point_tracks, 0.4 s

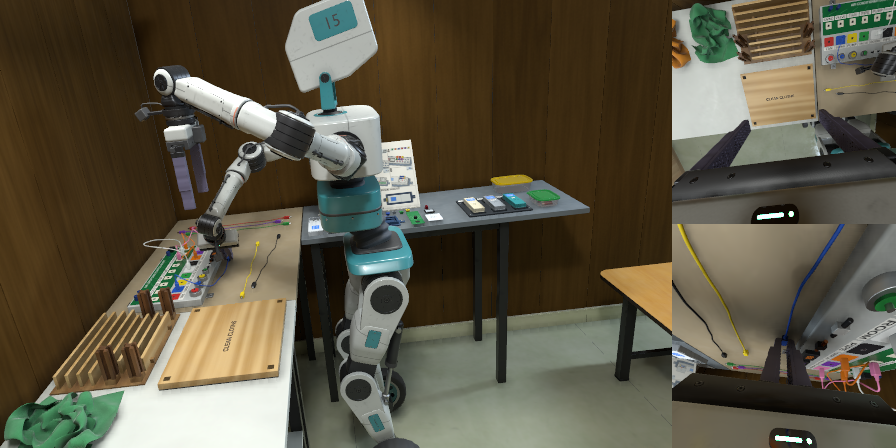R -386 113 1746, 2 42 91, -99 12 -3, 11. L -327 -68 1144, 10 93 34, -5 -34 94, 128. Base. Camera 1481, -10 -93 -34
0: (218.9, 241.7, 1.637)
1: (231.2, 254.0, 1.747)
2: (222.6, 255.1, 1.746)
10: (184.7, 143.3, 1.103)
11: (201.9, 185.7, 1.214)
12: (187.9, 203.7, 1.075)
base: (0.000, 0.000, 0.000)

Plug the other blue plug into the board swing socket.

0: (217.6, 233.9, 1.627)
1: (229.3, 248.2, 1.734)
2: (222.1, 248.9, 1.734)
10: (183.9, 143.6, 1.104)
11: (201.3, 185.9, 1.214)
12: (187.1, 203.9, 1.075)
